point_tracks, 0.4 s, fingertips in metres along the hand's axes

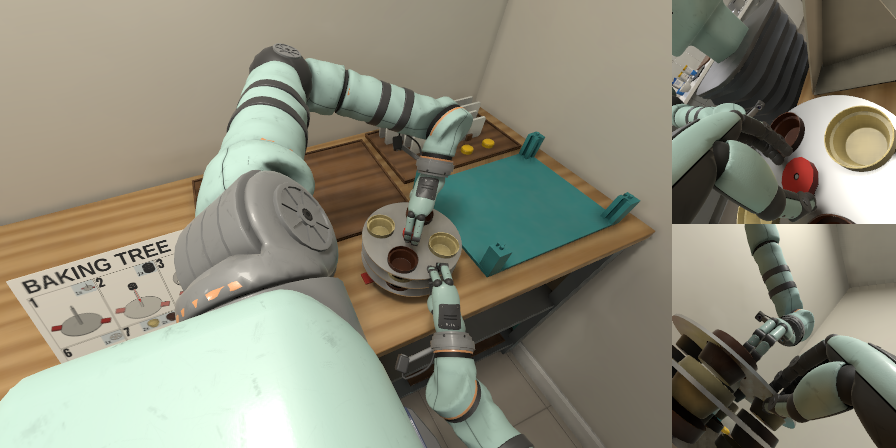R 180 93 585, 7 -42 90, 1 -90 -43, 2, tips 13 32 105, 18 46 106, 3 47 106. L 152 9 626, 2 65 76, 29 -73 62, 41, tips 13 -13 105, 17 -66 105, 4 -66 105. Base. Head 67 48. Camera 612, -2 -65 -76
0: (448.7, 317.9, 0.476)
1: (431.1, 277.7, 0.589)
2: (432.7, 268.0, 0.580)
3 thumb: (0.013, 0.032, 0.105)
4 index: (0.018, 0.046, 0.106)
5 middle: (0.003, 0.047, 0.106)
10: (423.2, 182.3, 0.535)
11: (413.5, 216.5, 0.645)
12: (409.1, 239.1, 0.607)
13 thumb: (0.013, -0.013, 0.105)
14 index: (0.017, -0.066, 0.105)
15 middle: (0.004, -0.066, 0.105)
base: (0.000, 0.000, 0.000)
head: (1.175, 0.844)

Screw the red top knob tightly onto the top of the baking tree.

0: (447.0, 318.0, 0.476)
1: (430.6, 277.6, 0.589)
2: (432.1, 268.6, 0.580)
3 thumb: (0.014, 0.052, 0.098)
4 index: (0.017, 0.036, 0.101)
5 middle: (0.003, 0.042, 0.103)
10: (421.9, 185.0, 0.540)
11: (405.4, 220.5, 0.647)
12: (416.2, 239.3, 0.614)
13 thumb: (0.013, -0.018, 0.105)
14 index: (0.017, -0.061, 0.105)
15 middle: (0.004, -0.061, 0.105)
